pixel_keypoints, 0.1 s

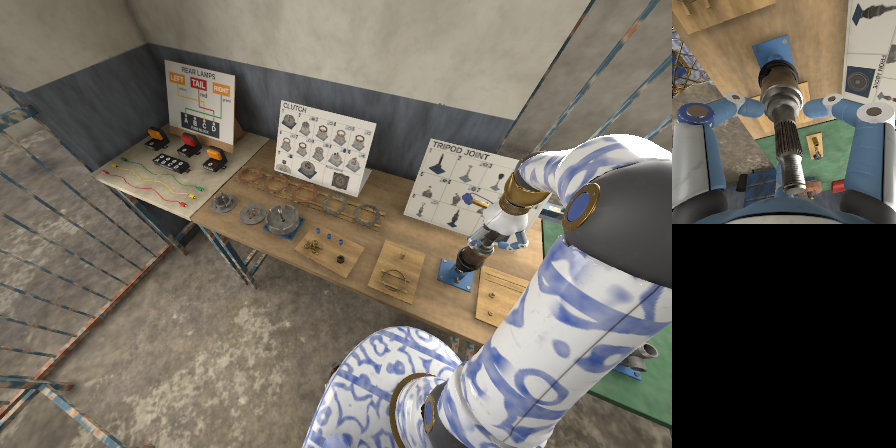R 410 44 660, 12 57 82, 93 -35 10, 48, tips 0 -32 133, 28 16 133, -28 16 133. Base. Camera 1583, 0 -59 -81

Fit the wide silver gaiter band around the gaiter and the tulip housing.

R673476474640525477665510479t500500500i500500500m500500500 B500500500
